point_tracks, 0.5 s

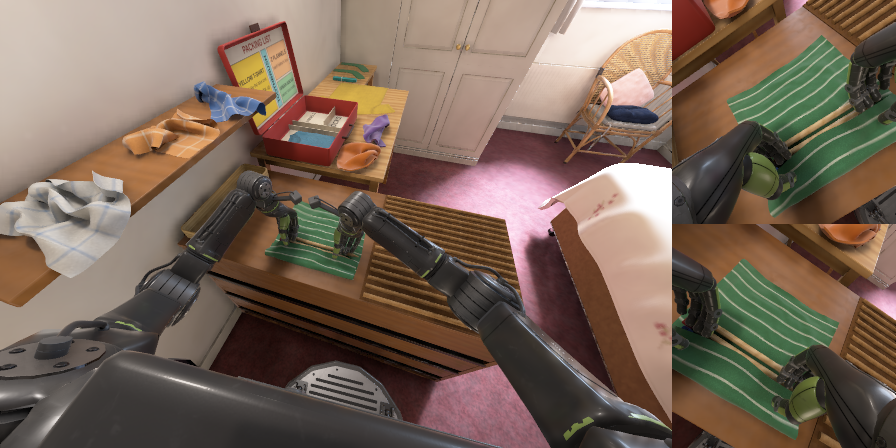R 2 86 684, -28 85 45, 23 -40 89, 19, tips 15 30 125, 21 63 125, 4 64 126, -12 64 122, -28 66 109. L -149 49 714, 1 92 39, -33 37 -87, 18, tips 15 -30 125, 21 -64 125, 4 -64 125, -12 -64 122, -28 -66 109. Base. Head 12 50. Camera 1314, 0 -64 -77
0: (347.4, 217.3, 0.630)
1: (334.1, 254.4, 0.667)
2: (337.0, 247.9, 0.701)
3: (0.015, 0.030, 0.125)
4: (0.021, 0.063, 0.125)
5: (0.004, 0.064, 0.126)
6: (-0.012, 0.064, 0.122)
7: (-0.028, 0.066, 0.109)
10: (284.5, 202.4, 0.668)
11: (285.2, 241.1, 0.698)
12: (291.3, 235.9, 0.731)
13: (0.015, -0.030, 0.125)
14: (0.021, -0.064, 0.125)
15: (0.004, -0.064, 0.125)
16: (-0.012, -0.064, 0.122)
17: (-0.028, -0.066, 0.109)
base: (0.000, 0.000, 0.000)
head: (0.208, 0.872)

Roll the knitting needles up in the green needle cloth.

0: (345.8, 217.2, 0.595)
1: (333.3, 253.5, 0.650)
2: (337.4, 242.5, 0.689)
3: (0.015, 0.024, 0.124)
4: (0.021, 0.069, 0.125)
5: (0.004, 0.069, 0.126)
6: (-0.012, 0.070, 0.122)
7: (-0.028, 0.072, 0.109)
10: (278.7, 201.3, 0.632)
11: (283.1, 239.9, 0.681)
12: (291.3, 230.4, 0.719)
13: (0.015, -0.024, 0.125)
14: (0.021, -0.069, 0.125)
15: (0.004, -0.070, 0.125)
16: (-0.012, -0.070, 0.122)
17: (-0.028, -0.072, 0.109)
head: (0.206, 0.872)
